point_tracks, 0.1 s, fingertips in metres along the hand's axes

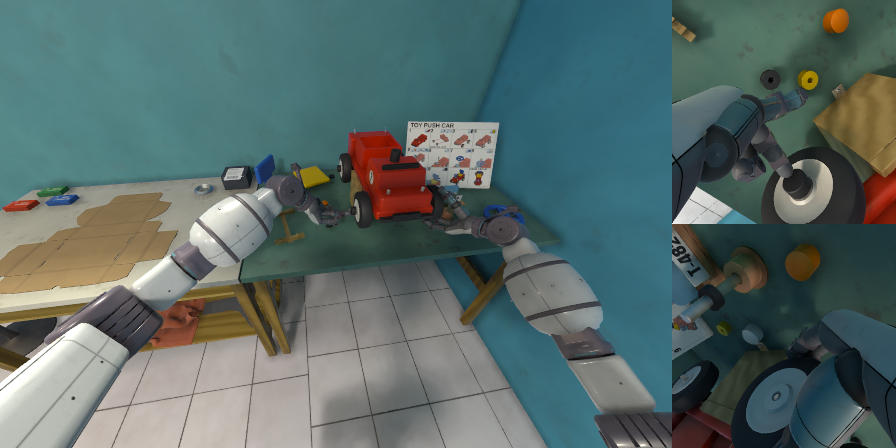R 360 -72 824, -59 -68 43, -4 55 83, 119, tips 21 -16 151, 30 133 152, 6 132 154. L 38 -43 789, 96 2 28, 24 -56 -79, 0, tips 81 -108 104, 24 -71 157, 8 -54 93. Base. Head -9 41. Camera 1413, 0 -75 -66
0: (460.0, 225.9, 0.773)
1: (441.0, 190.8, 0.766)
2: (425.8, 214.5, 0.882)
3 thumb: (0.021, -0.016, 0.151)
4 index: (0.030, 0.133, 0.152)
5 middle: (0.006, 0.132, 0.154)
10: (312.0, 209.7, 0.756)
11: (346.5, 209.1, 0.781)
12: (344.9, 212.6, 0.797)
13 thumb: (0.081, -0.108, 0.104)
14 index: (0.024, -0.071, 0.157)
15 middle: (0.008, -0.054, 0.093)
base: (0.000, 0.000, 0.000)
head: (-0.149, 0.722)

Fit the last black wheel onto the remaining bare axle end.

0: (458.8, 226.0, 0.772)
1: (439.3, 191.6, 0.768)
2: (424.9, 214.2, 0.878)
3 thumb: (0.021, 0.001, 0.154)
4 index: (0.029, 0.112, 0.157)
5 middle: (0.007, 0.119, 0.156)
13 thumb: (0.032, -0.051, 0.095)
14 index: (0.024, -0.069, 0.156)
15 middle: (0.008, -0.055, 0.093)
head: (-0.152, 0.720)
